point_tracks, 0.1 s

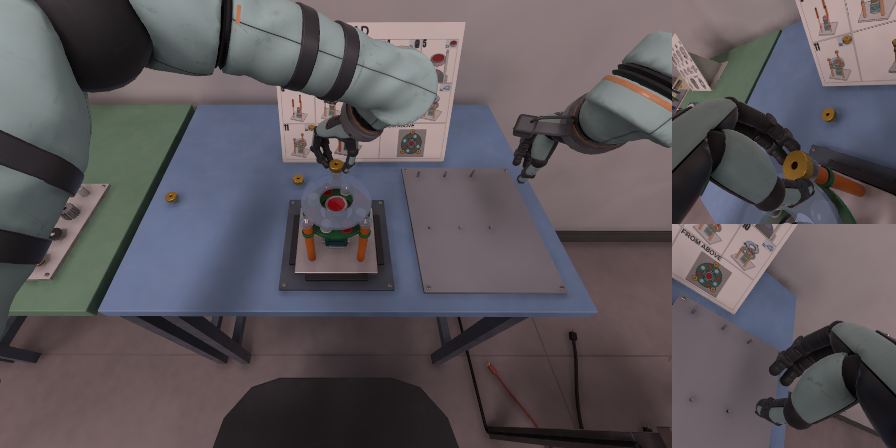R 286 -85 428, 0 57 82, 35 -77 54, 23, tips 13 22 105, 20 57 105, 5 57 105. L -2 -110 506, 0 58 82, 85 43 -30, 23, tips 13 -18 104, 20 -54 106, 5 -53 105. Base. Head 0 48. Camera 505, 0 -57 -82
0: (578.4, 91.7, 0.329)
1: (522.8, 176.6, 0.416)
2: (522.5, 157.9, 0.439)
3: (0.013, 0.022, 0.105)
4: (0.020, 0.057, 0.105)
5: (0.005, 0.057, 0.105)
10: (333.8, 99.9, 0.407)
11: (344.5, 166.5, 0.499)
12: (324.1, 157.8, 0.512)
13: (0.013, -0.018, 0.104)
14: (0.020, -0.054, 0.106)
15: (0.005, -0.053, 0.105)
base: (0.000, 0.000, 0.000)
head: (-0.001, 0.839)

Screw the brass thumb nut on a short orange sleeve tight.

0: (578.8, 91.9, 0.329)
1: (523.1, 176.7, 0.416)
2: (522.8, 158.1, 0.439)
4: (0.020, 0.058, 0.105)
5: (0.005, 0.058, 0.105)
10: (334.3, 100.2, 0.407)
11: (340.8, 165.1, 0.502)
12: (328.6, 159.9, 0.510)
13: (0.013, -0.026, 0.103)
14: (0.019, -0.047, 0.104)
15: (0.005, -0.051, 0.104)
head: (-0.002, 0.837)
